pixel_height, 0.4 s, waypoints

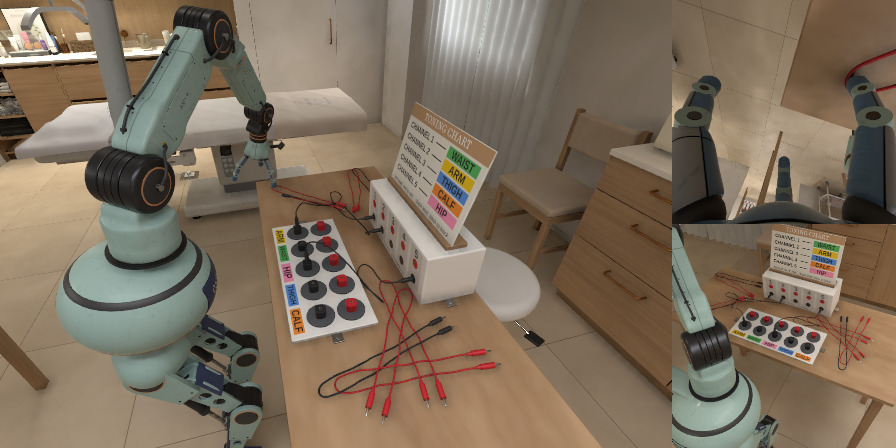R -311 578 1161, -20 97 11, -2 11 -99, 142, tips 0 -82 147, 71 41 147, -71 41 146. Base. Camera 612, -1 57 82, 100 2 0

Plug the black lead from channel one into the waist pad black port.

R249172034501500501500t500500500i500500499m500499500 B500500500
